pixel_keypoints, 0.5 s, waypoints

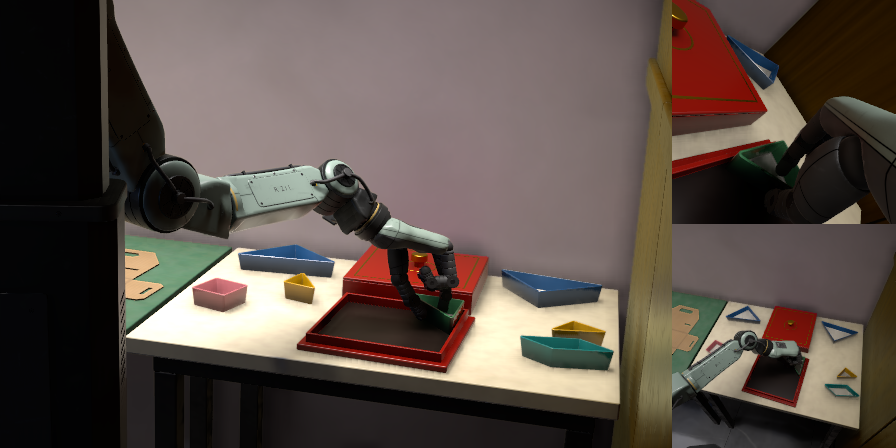R 156 132 1721, 23 96 12, 94 -26 22, 8, tips 19 36 149, 21 74 150, 8 51 88, -13 49 78. Base. Camera 609, 4 -97 -26

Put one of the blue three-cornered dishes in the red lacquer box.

R573485502583595501596589501t500503500i500499500m500501502r499499502
